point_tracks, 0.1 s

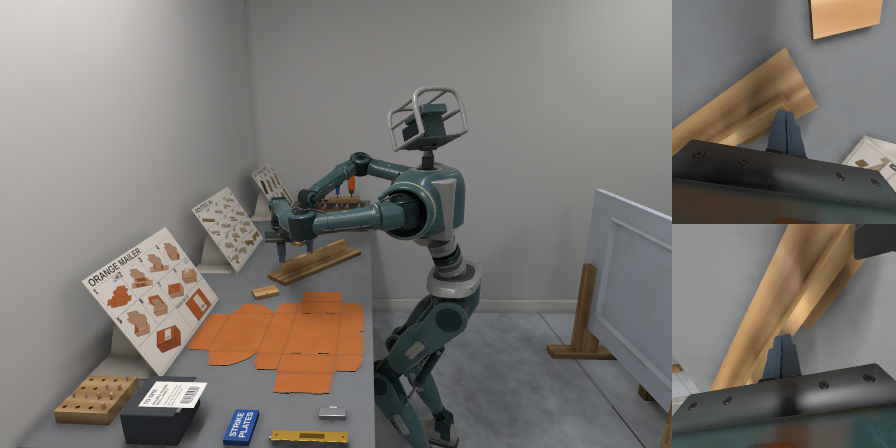R -104 98 1666, 2 95 30, -100 2 1, 0. L -203 131 1577, 2 95 31, -100 2 1, 0. Base. Camera 656, -3 -96 -29
0: (307.6, 218.8, 1.630)
1: (311.3, 247.5, 1.666)
2: (306.3, 247.6, 1.666)
10: (279.3, 227.6, 1.540)
11: (278.6, 257.7, 1.577)
12: (283.8, 257.6, 1.577)
base: (0.000, 0.000, 0.000)

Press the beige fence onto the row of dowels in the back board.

0: (308.0, 218.8, 1.630)
1: (312.3, 247.5, 1.666)
2: (306.1, 247.6, 1.666)
10: (279.9, 227.1, 1.539)
11: (278.4, 257.3, 1.576)
12: (285.0, 257.2, 1.576)
